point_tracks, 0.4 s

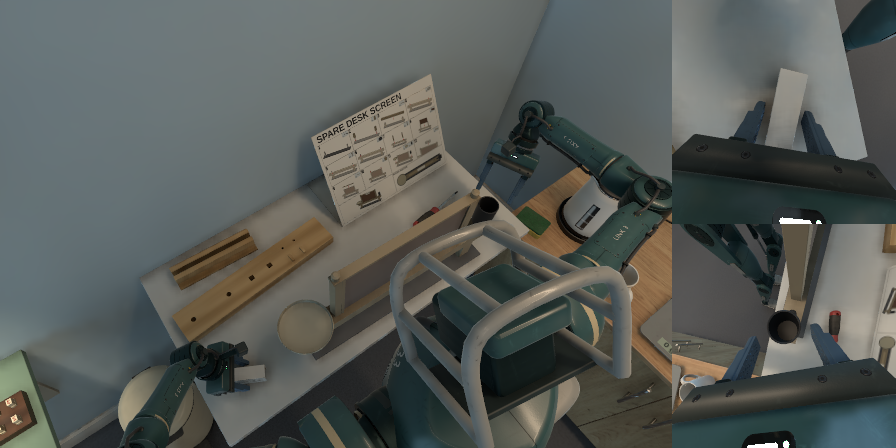R 401 -81 1183, -28 82 51, -85 -45 26, 72. L -229 376 1169, 40 43 81, 12 85 -51, 52. Base. Camera 1220, 0 -51 -86
0: (517.2, 147.9, 1.122)
1: (511.9, 198.7, 1.172)
2: (477.6, 182.8, 1.195)
10: (213.3, 365.5, 1.072)
11: (243.1, 389.2, 1.151)
12: (242.5, 359.9, 1.187)
base: (0.000, 0.000, 0.000)

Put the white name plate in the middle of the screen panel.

10: (213.2, 365.6, 1.072)
11: (242.9, 381.0, 1.161)
12: (242.6, 368.0, 1.177)
